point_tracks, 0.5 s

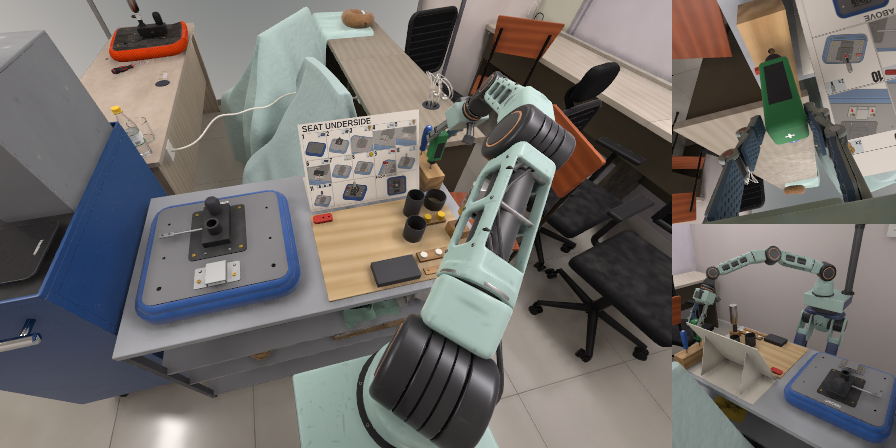R 358 -304 967, -13 8 99, -97 19 -15, 55. Base. Camera 774, 0 -62 -78
0: (459.1, 119.0, 0.849)
1: (449.1, 133.0, 0.973)
2: (429.1, 136.0, 0.962)
base: (0.000, 0.000, 0.000)

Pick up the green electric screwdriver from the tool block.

0: (457.5, 123.2, 0.860)
1: (447.8, 136.5, 0.984)
2: (428.1, 139.6, 0.973)
